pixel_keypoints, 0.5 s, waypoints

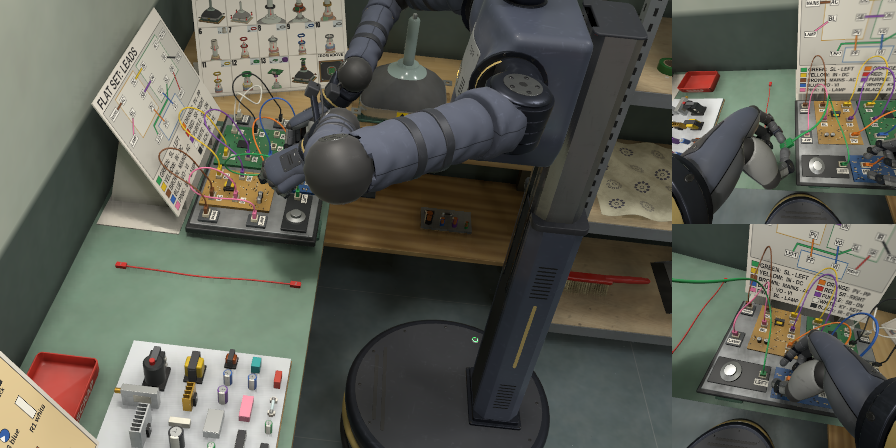R -73 -137 1714, -4 95 29, -96 -12 25, 12, tips 15 28 125, 15 66 126, 7 44 74, -10 40 66, -22 39 60. L -99 -85 1527, 0 33 94, 96 -28 10, 1, tips 18 -34 106, 18 -57 107, 7 -45 62, -10 -43 56, -22 -42 51. Base. Camera 1899, 7 -75 -65

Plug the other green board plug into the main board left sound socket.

R460288474474371450461375462t500500500i499500500m500500500r500500500l500500500 L466382508454421504447424502t500494497i501506497m500500500r500500500l501501501 B500500500
